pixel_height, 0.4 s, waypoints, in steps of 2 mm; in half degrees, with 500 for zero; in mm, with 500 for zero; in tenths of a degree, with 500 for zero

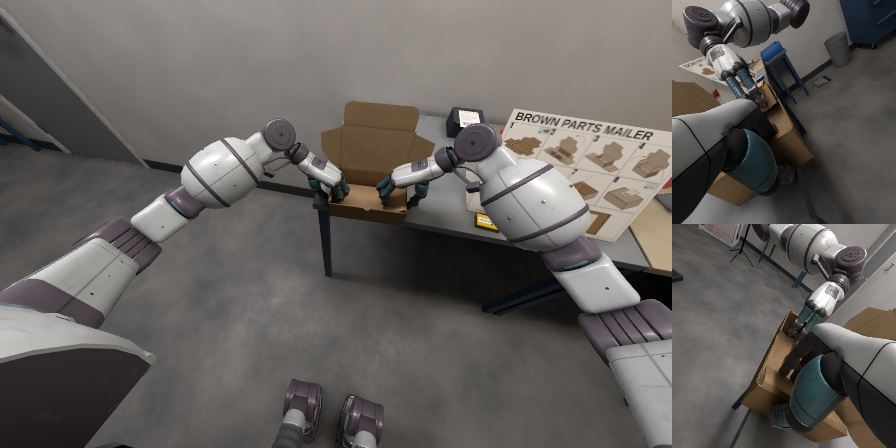R 189 540 427, -5 100 2, -98 -5 18, 47, tips 21 24 153, 30 91 154, 5 92 154. L -15 575 464, 16 99 -4, -96 16 24, 3, tips 23 -47 152, 29 -72 154, 7 -71 152. Base. Camera 1380, 0 84 54, 100 0 0

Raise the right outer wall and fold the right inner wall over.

R398205411500500502496t500501500i500495500m501499501 L331200399500500500497t500483494i500515494m500507497 B500500500
